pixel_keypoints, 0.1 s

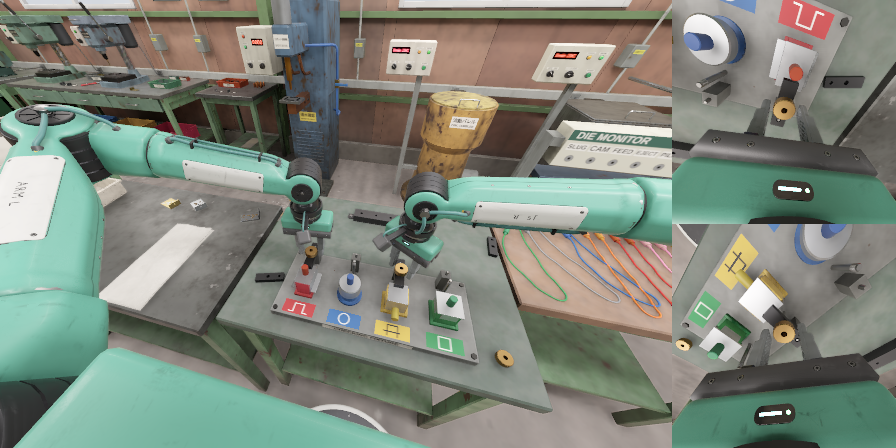R 160 104 540, 0 72 69, -67 -51 54, 40. L -64 67 583, 0 72 69, -99 -9 9, 40. Base. Camera 559, 0 -73 -69

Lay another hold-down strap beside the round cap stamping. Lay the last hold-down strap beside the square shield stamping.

R584499478581564481560543481 L470473465 B500500500
